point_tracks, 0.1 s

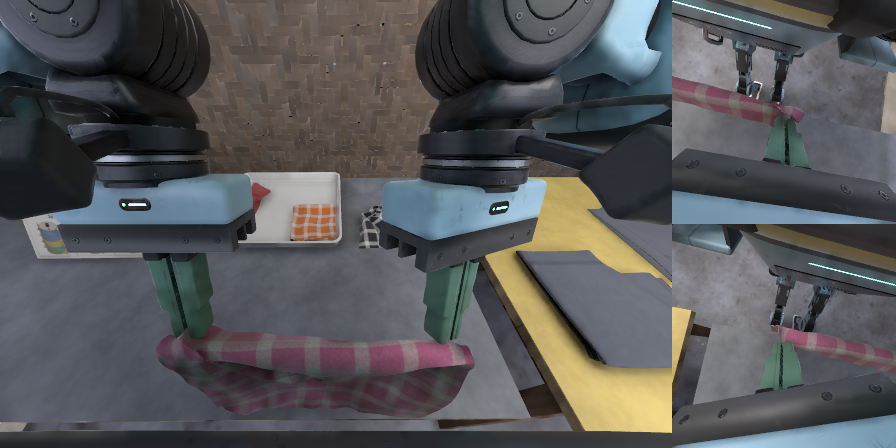R 92 85 193, 0 95 31, -90 13 -41, 1. L -123 82 193, 0 95 31, -100 0 0, 2. Base. Head 0 46. Camera 1307, 0 -70 -72
0: (466.0, 180.7, 0.156)
1: (450.3, 317.6, 0.197)
2: (432.7, 325.3, 0.189)
10: (158.3, 176.8, 0.156)
11: (179.3, 318.1, 0.193)
12: (204.8, 318.0, 0.193)
base: (0.000, 0.000, 0.000)
head: (0.001, 0.799)

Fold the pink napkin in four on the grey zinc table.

0: (466.2, 180.7, 0.156)
1: (449.9, 317.8, 0.197)
2: (433.3, 325.0, 0.189)
10: (158.3, 176.3, 0.156)
11: (180.4, 317.6, 0.193)
12: (203.6, 317.6, 0.193)
